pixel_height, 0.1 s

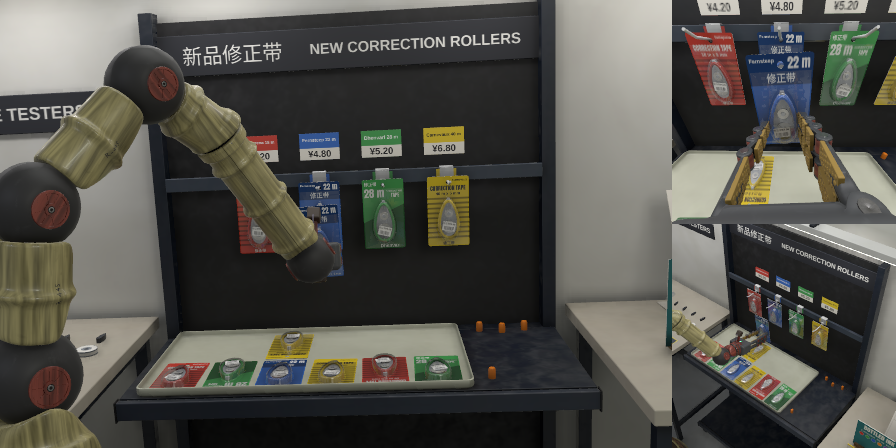R -48 347 1563, 4 20 98, 100 -4 -3, 46. Base. Camera 566, -1 18 98, 100 5 0

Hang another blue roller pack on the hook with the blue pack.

R317248231499502503498 B500500500
